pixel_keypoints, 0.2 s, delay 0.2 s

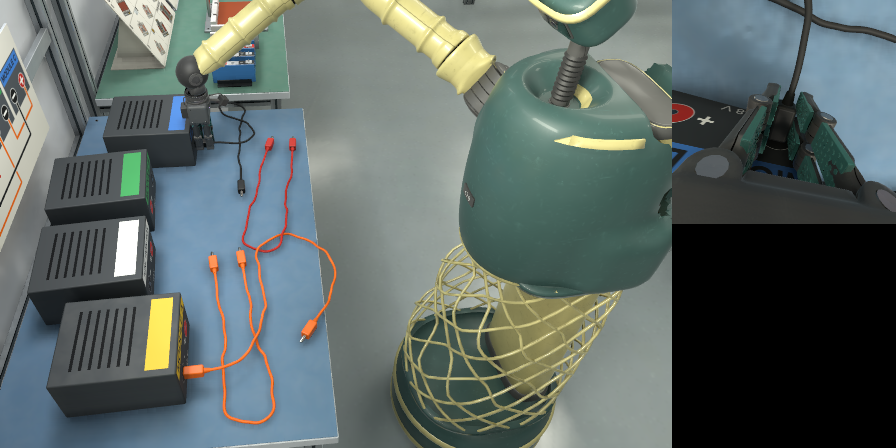R -389 -247 1710, -1 70 72, 11 71 -69, 20. Camera 1978, 2 -69 -72

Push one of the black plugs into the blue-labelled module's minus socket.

R363324500368372495369378504
